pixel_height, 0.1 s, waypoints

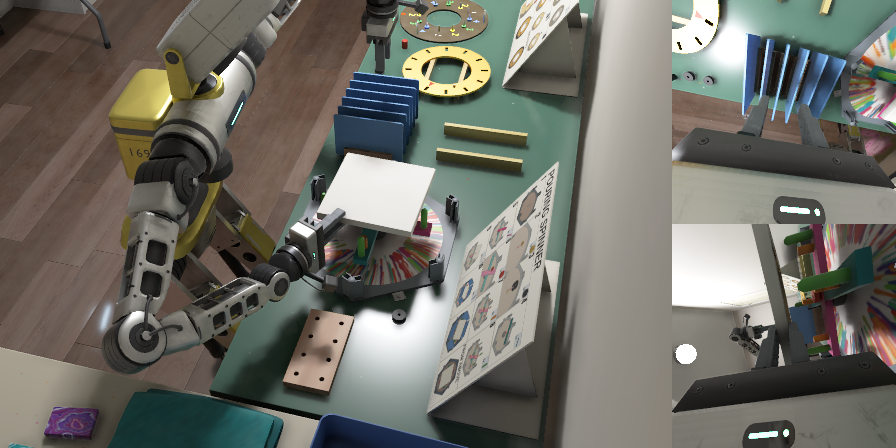R -48 1097 1125, 62 1 78, -1 100 0, 15. L 59 1004 1545, 0 100 0, -28 0 -96, 41. Base. Camera 1227, -3 70 71, 100 5 0

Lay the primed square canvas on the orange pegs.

R338219127500500500495 L382059223 B500500500
